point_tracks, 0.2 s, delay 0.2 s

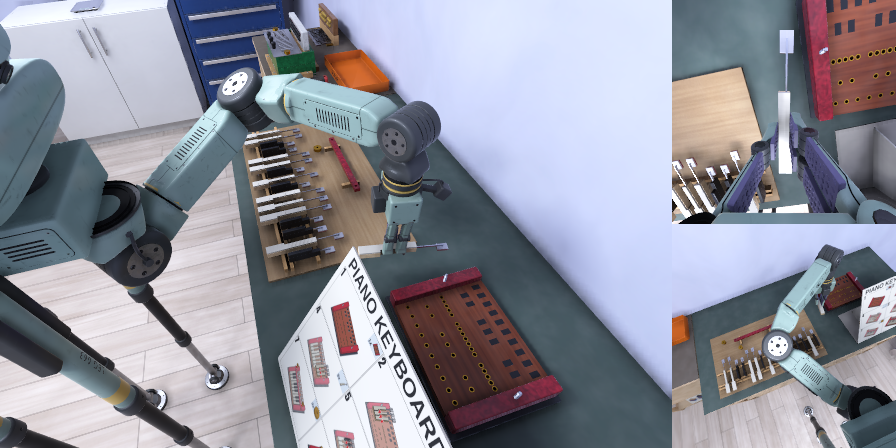R 112 35 681, 3 68 73, 9 73 -68, 13. Base. Camera 641, -4 -68 -73
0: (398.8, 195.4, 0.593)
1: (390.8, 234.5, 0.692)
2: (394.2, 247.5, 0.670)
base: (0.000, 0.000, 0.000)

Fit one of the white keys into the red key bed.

0: (440.1, 221.0, 0.551)
1: (426.1, 261.7, 0.646)
2: (431.1, 270.3, 0.632)
